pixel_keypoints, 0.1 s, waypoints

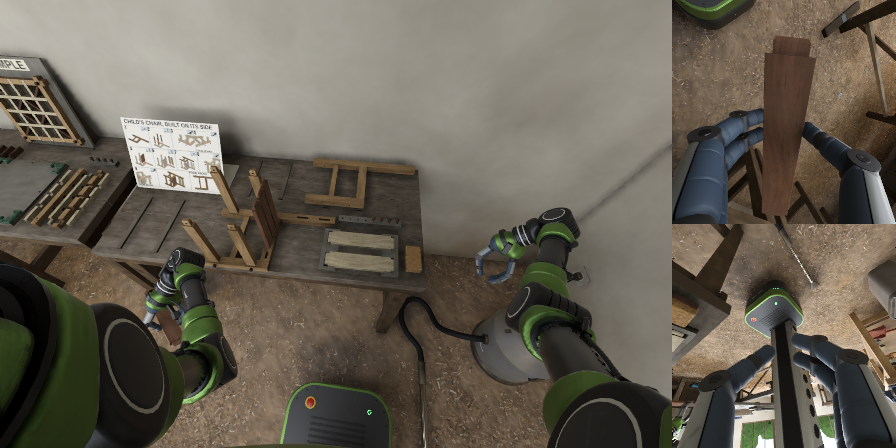R 468 158 872, -29 84 46, 76 49 -42, 18, tips 0 -18 146, 12 17 146, -12 17 146. L -525 310 879, -21 81 54, -70 26 -66, 35, tips 0 26 144, 12 -27 146, -12 -27 146. Base. Head 8 55. Camera 1770, 0 -57 -82

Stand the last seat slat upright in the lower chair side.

R671528499644570498653578502t500500499i500500500m500500500 L343604502333648497347643485t500472489i500527490m500526490 B500500500 E499500
